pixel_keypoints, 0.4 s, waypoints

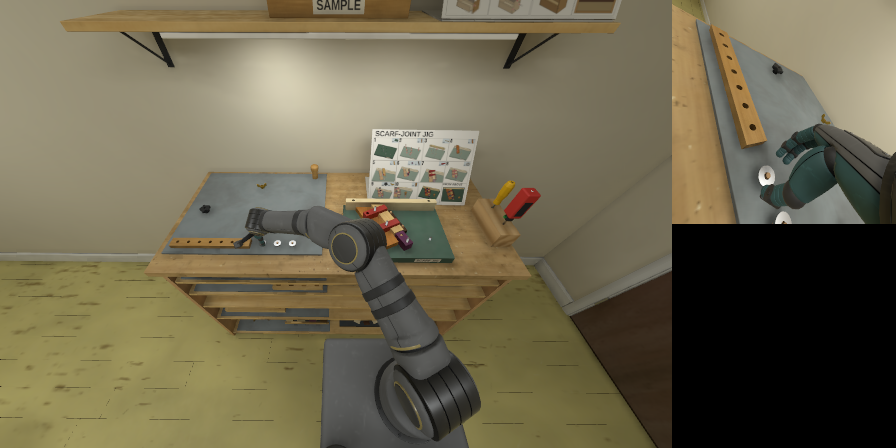R -270 53 803, 0 66 75, -50 -65 57, 38, tips 13 14 104, 20 65 105, 6 65 106. Base. Head 0 49. Camera 1543, 0 -66 -75

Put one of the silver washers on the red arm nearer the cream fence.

R417492521428532523424518514t500504500i500498500m500497499
